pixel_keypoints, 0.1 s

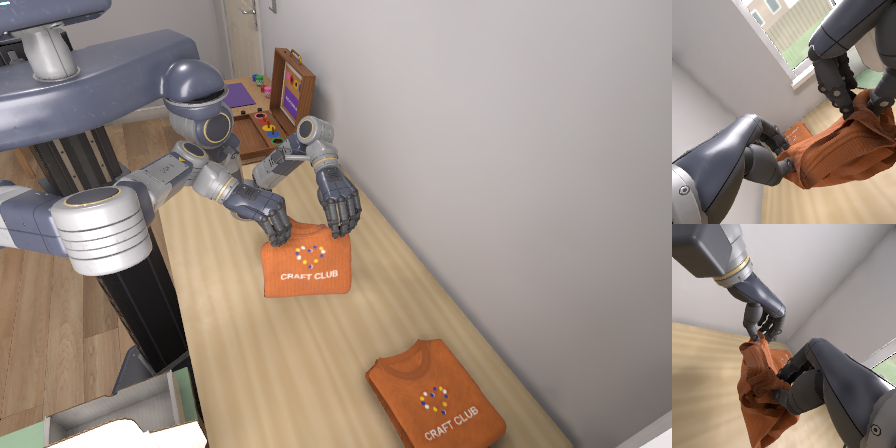R -114 20 833, 34 76 55, 90 -9 -43, 7, tips 13 28 125, 21 49 125, 2 51 127, -13 48 122, -28 49 109. L -1 14 869, 11 95 31, -33 -26 91, 6, tips 16 -39 123, 21 -61 125, 4 -58 127, -13 -53 122, -28 -55 109. Base. Camera 828, 4 -74 -68

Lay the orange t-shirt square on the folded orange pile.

R421445500442513498450512501t504524492i499487495m502491495r500499500l500500500 L492429500498507497500510504t500486495i499509497m500509496r500499500l500499500 B500500501
